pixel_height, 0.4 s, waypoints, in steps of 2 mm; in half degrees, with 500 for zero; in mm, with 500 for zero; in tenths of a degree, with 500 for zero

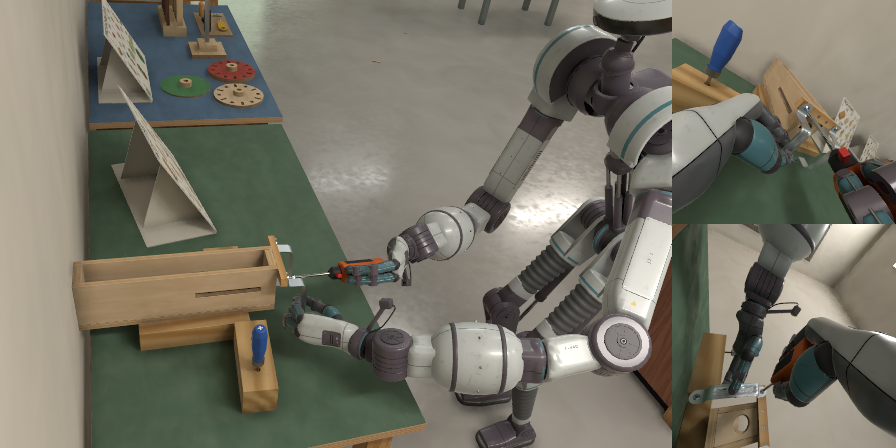R 148 921 1054, -96 5 -28, 22 -49 -84, 35, tips 21 32 153, 30 87 154, 6 88 154. L 54 994 1018, -32 29 90, 94 2 33, 1, tips 22 -46 153, 30 -68 155, 6 -68 154. Base. Camera 1888, 8 60 80, 99 -13 0

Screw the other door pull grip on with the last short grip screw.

R348272484500500500485t504537486i500473492m500488497 L303303447500500500499t503476491i499516494m501509496 B500500500
